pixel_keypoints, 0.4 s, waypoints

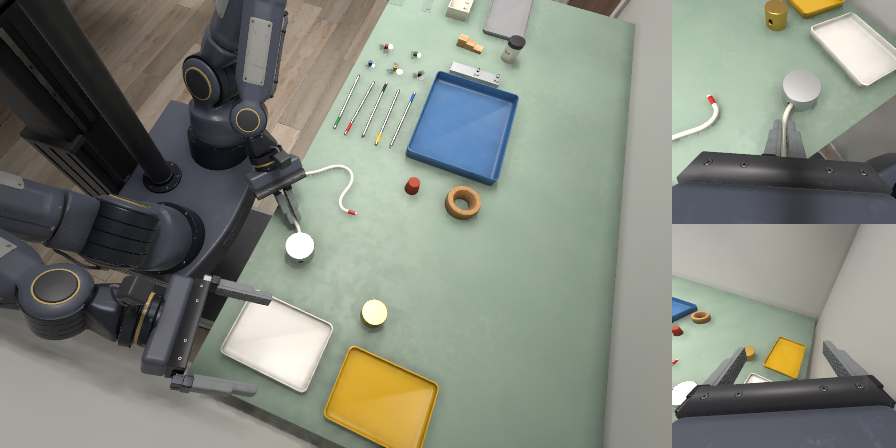R -105 150 487, 92 28 29, -4 77 -64, 110. L -93 -17 815, 32 84 45, -85 46 -26, 7. Camera 764, 4 -43 -90

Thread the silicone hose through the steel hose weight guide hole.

R321643500 L449410503455492500465489495
